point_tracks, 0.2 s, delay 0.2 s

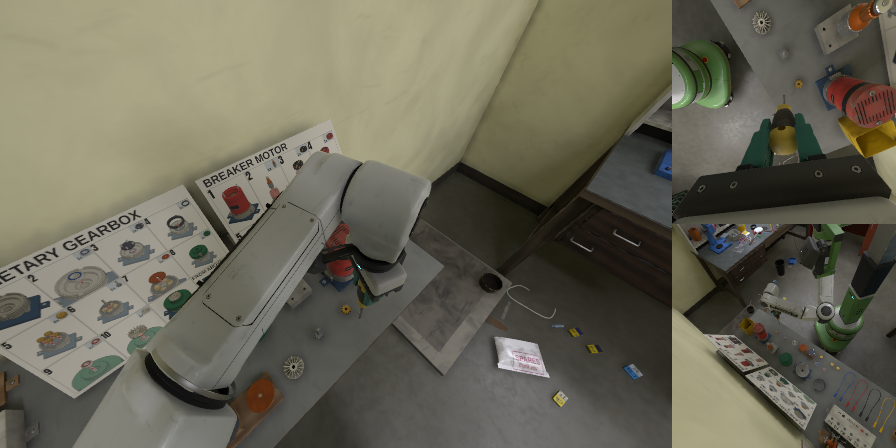R 55 116 436, 0 62 79, -40 -72 56, 31. Base. Head -6 52. Camera 651, 0 -62 -79
0: (374.1, 253.1, 0.342)
1: (372.3, 300.4, 0.422)
2: (358.9, 275.7, 0.450)
base: (0.000, 0.000, 0.000)
head: (-0.104, 0.908)

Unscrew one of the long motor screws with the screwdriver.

0: (380.5, 190.9, 0.263)
1: (364.2, 260.9, 0.346)
2: (371.7, 238.3, 0.370)
